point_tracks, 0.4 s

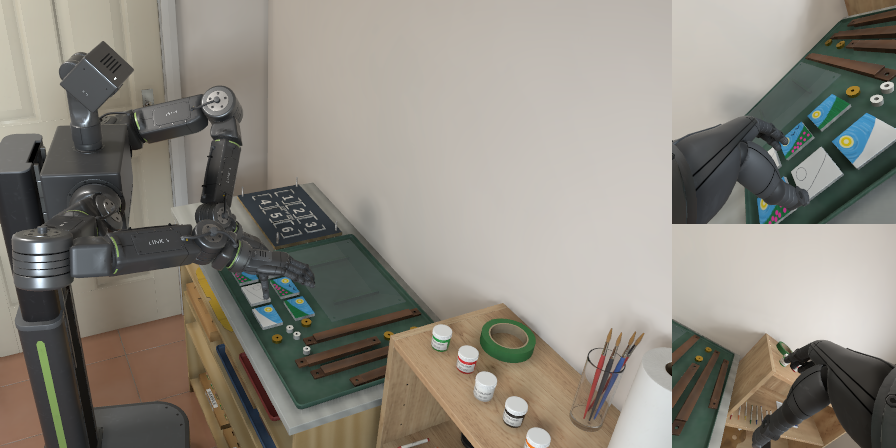R -98 129 1398, 36 77 53, 93 -36 -11, 81, tips 13 -10 103, 18 89 104, 3 90 105, -11 90 102, -24 88 86. L -222 119 1812, -6 85 52, -90 19 -41, 60, tips 13 -3 105, 20 -75 106, 5 -76 105, -8 -34 56, -18 -33 50. Base. Camera 2000, 6 -85 -52
0: (262.5, 241.5, 1.335)
1: (264.6, 294.3, 1.404)
2: (309.6, 277.0, 1.393)
3: (0.013, -0.010, 0.103)
4: (0.018, 0.089, 0.104)
5: (0.003, 0.090, 0.105)
6: (-0.011, 0.090, 0.102)
7: (-0.024, 0.088, 0.086)
10: (251.2, 229.5, 1.749)
11: (237.0, 270.8, 1.795)
12: (265.5, 264.4, 1.828)
13: (0.013, -0.003, 0.105)
14: (0.020, -0.075, 0.106)
15: (0.005, -0.076, 0.105)
16: (-0.008, -0.034, 0.056)
17: (-0.018, -0.033, 0.050)
base: (0.000, 0.000, 0.000)

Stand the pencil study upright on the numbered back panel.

0: (262.4, 241.1, 1.336)
1: (264.5, 293.9, 1.404)
2: (309.5, 276.6, 1.393)
10: (250.5, 234.2, 1.754)
11: (236.4, 275.5, 1.800)
12: (265.0, 268.9, 1.833)
13: (0.013, -0.002, 0.104)
14: (0.020, -0.076, 0.106)
16: (-0.009, -0.034, 0.056)
17: (-0.018, -0.033, 0.049)
